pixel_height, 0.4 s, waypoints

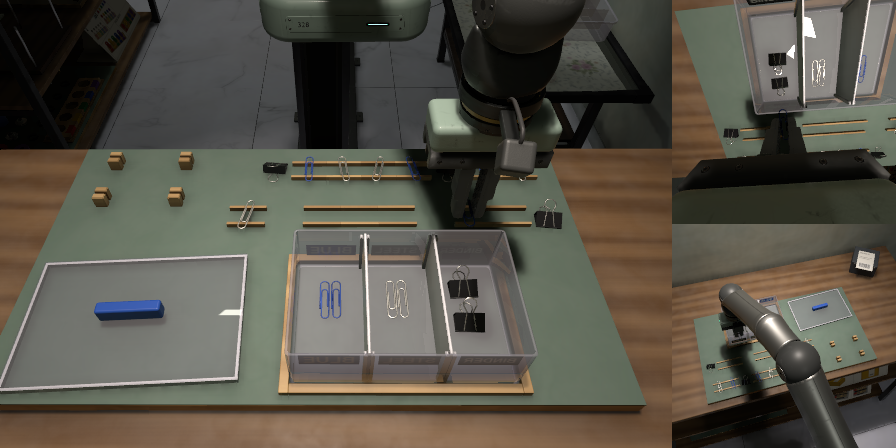R 140 397 357, 1 100 0, -100 1 0, 10. Camera 519, 0 77 64, 100 0 0

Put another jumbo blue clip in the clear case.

R348288115494501501490
